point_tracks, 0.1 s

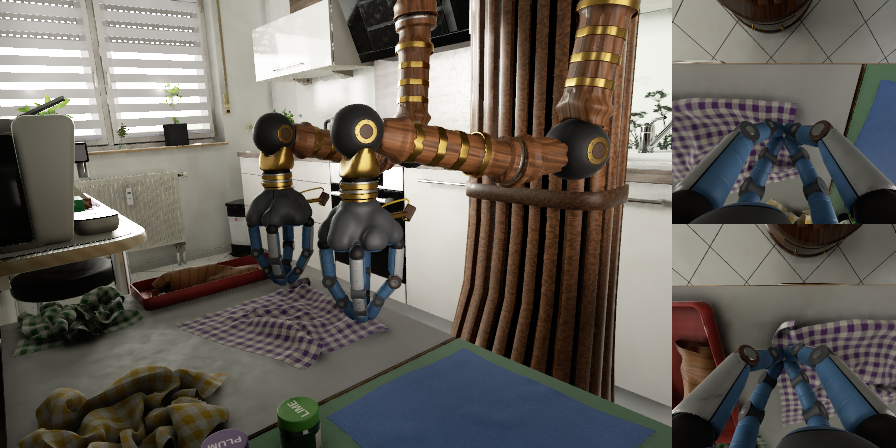R -106 104 936, 4 98 21, -15 21 -97, 5, tips 0 -12 179, 13 0 180, 0 12 180, -14 0 179. L 43 137 744, 4 98 20, 99 -1 -15, 6, tips 0 13 179, 13 0 179, 0 -13 180, -13 0 179. Base. Camera 1100, -5 -97 -22
0: (278.9, 216.1, 0.911)
1: (284.5, 271.8, 0.948)
2: (281.4, 275.6, 0.924)
3: (0.000, -0.012, 0.179)
4: (0.013, 0.000, 0.180)
5: (0.000, 0.012, 0.180)
6: (-0.014, 0.000, 0.179)
10: (359.1, 235.6, 0.720)
11: (369.4, 307.6, 0.742)
12: (353.3, 307.3, 0.746)
13: (0.000, 0.013, 0.179)
14: (0.013, 0.000, 0.179)
15: (0.000, -0.013, 0.180)
16: (-0.013, 0.000, 0.179)
base: (0.000, 0.000, 0.000)

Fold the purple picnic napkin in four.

0: (279.3, 221.7, 0.913)
1: (284.8, 277.2, 0.949)
2: (281.9, 280.9, 0.926)
3: (0.000, -0.011, 0.179)
4: (0.012, 0.000, 0.179)
5: (0.000, 0.011, 0.179)
6: (-0.012, 0.000, 0.179)
10: (359.8, 242.8, 0.723)
11: (369.2, 314.3, 0.745)
12: (354.6, 314.0, 0.749)
13: (0.000, 0.012, 0.179)
14: (0.012, 0.000, 0.179)
15: (0.000, -0.012, 0.179)
16: (-0.012, 0.000, 0.179)
